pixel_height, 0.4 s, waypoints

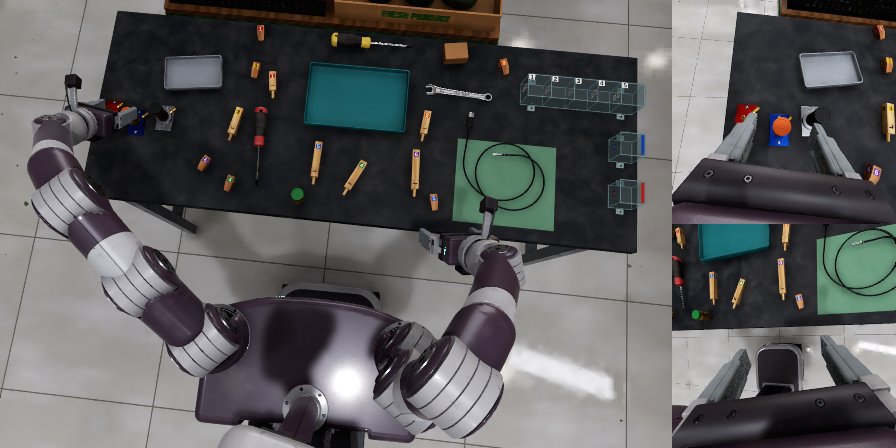R 211 976 149, -17 91 38, 99 16 4, 94. L -539 1088 472, 15 80 58, 97 0 -26, 70. Base. Camera 1201, -2 98 18, 100 2 0

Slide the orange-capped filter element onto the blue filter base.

R447235225500500500500 L099112170500500500500 B500500500
